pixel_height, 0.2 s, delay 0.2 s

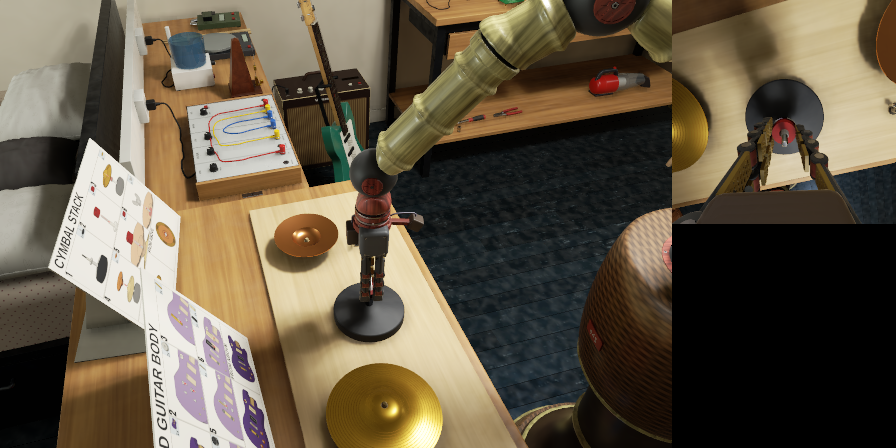R 54 816 750, 0 100 0, -6 0 100, 32. Base. Camera 921, -1 66 75, 100 2 0

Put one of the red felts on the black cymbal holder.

R369284105500500500511 B500500500
